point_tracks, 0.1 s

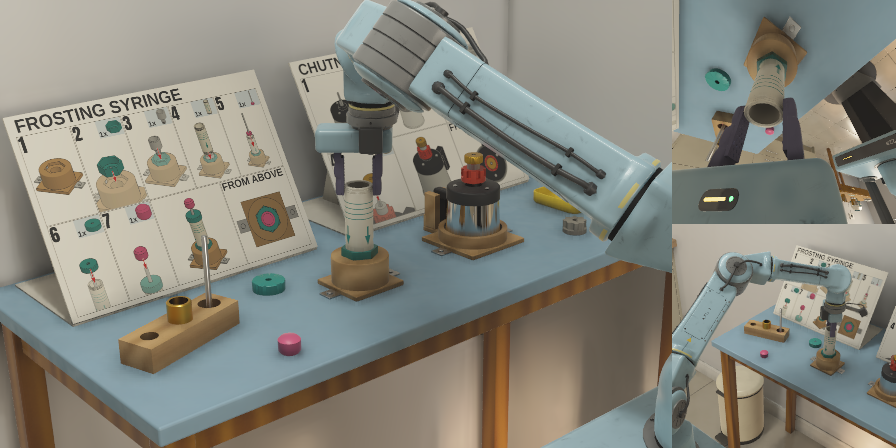R 51 -54 1573, 2 94 35, 100 1 -8, 39. Base. Camera 644, -3 -94 -34
0: (370.8, 101.4, 1.531)
1: (350.6, 184.6, 1.575)
2: (392.7, 184.8, 1.571)
base: (0.000, 0.000, 0.000)

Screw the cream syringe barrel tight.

0: (370.6, 105.9, 1.532)
1: (354.8, 188.6, 1.578)
2: (389.1, 189.9, 1.568)
